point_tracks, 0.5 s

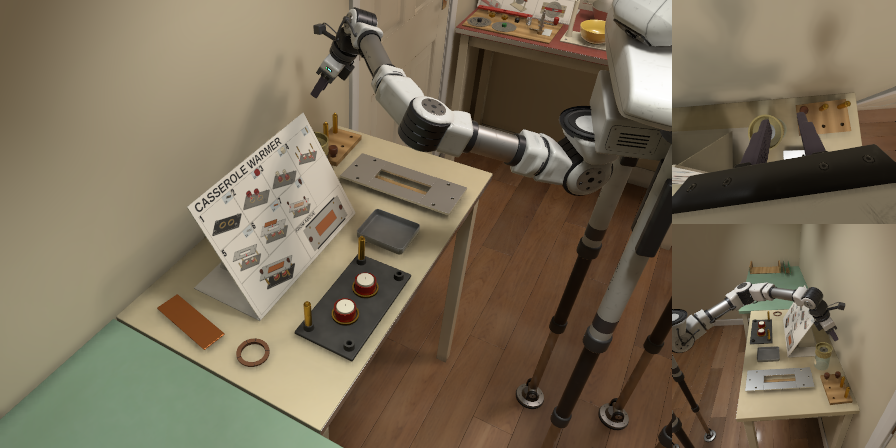R -44 -358 1554, -46 52 72, 39 -61 69, 36. Base. Camera 1011, -1 -75 -66
0: (339.4, 54.9, 1.468)
1: (313.9, 92.6, 1.535)
2: (322.7, 83.0, 1.574)
base: (0.000, 0.000, 0.000)

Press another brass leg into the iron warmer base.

0: (341.9, 76.7, 1.604)
1: (317.8, 108.1, 1.678)
2: (327.9, 99.5, 1.714)
